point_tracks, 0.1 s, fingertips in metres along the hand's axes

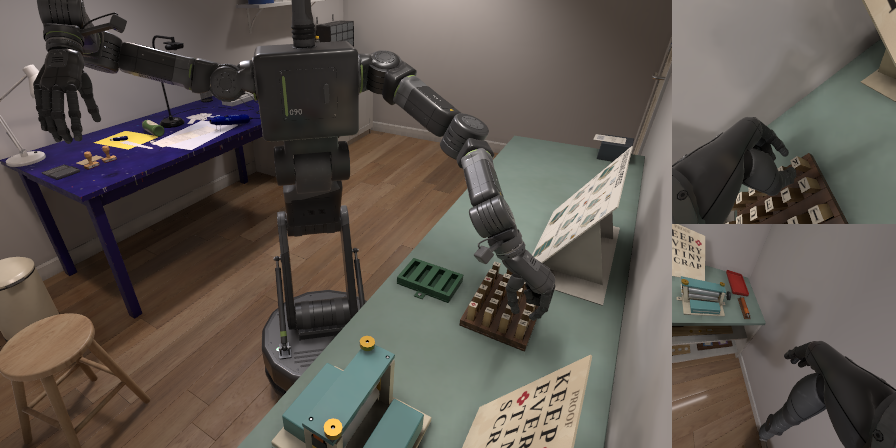R -491 -194 816, 4 85 52, 13 51 -85, 96, tips 15 -12 123, 21 106 124, 4 106 125, -13 107 122, -28 104 102. L 401 186 883, 4 85 52, -83 -27 49, 9, tips 15 -30 124, 15 -64 125, 6 -44 74, -10 -40 66, -21 -39 60. Base. Camera 722, -3 -85 -52
0: (61.7, 59.7, 0.753)
1: (95.2, 115.8, 0.865)
2: (72.8, 134.1, 0.766)
3 thumb: (0.015, -0.012, 0.123)
4 index: (0.021, 0.106, 0.124)
5 middle: (0.004, 0.106, 0.125)
6 ring: (-0.013, 0.107, 0.122)
7 little: (-0.028, 0.104, 0.102)
10: (536.0, 265.4, 0.821)
11: (516.7, 308.0, 0.891)
12: (531.1, 313.1, 0.876)
13 thumb: (0.015, -0.030, 0.124)
14 index: (0.015, -0.064, 0.125)
15 middle: (0.006, -0.044, 0.074)
16 ring: (-0.010, -0.040, 0.066)
17 little: (-0.021, -0.039, 0.060)
base: (0.000, 0.000, 0.000)

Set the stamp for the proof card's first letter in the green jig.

0: (61.6, 59.6, 0.753)
1: (95.2, 115.7, 0.865)
2: (72.8, 134.0, 0.766)
10: (535.9, 266.6, 0.822)
11: (516.7, 309.0, 0.892)
12: (531.1, 314.1, 0.877)
15 middle: (0.006, -0.044, 0.075)
